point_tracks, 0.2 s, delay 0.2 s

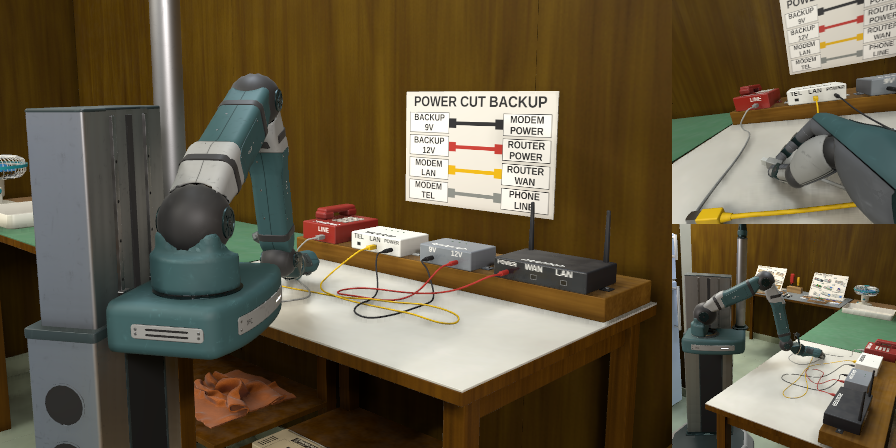R -105 123 1828, -35 45 82, 82 -27 50, 0, tips 17 37 125, 16 58 126, 6 44 66. Base. Camera 453, -1 -98 -17
0: (307.4, 253.5, 1.729)
1: (287.8, 275.4, 1.823)
2: (294.9, 272.8, 1.833)
3: (0.017, 0.037, 0.125)
4: (0.016, 0.058, 0.126)
5: (0.006, 0.044, 0.066)
base: (0.000, 0.000, 0.000)

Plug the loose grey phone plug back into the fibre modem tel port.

0: (307.4, 235.3, 1.722)
1: (287.7, 258.1, 1.816)
2: (294.8, 255.6, 1.826)
3: (0.017, 0.045, 0.122)
4: (0.017, 0.050, 0.123)
5: (0.006, 0.044, 0.064)
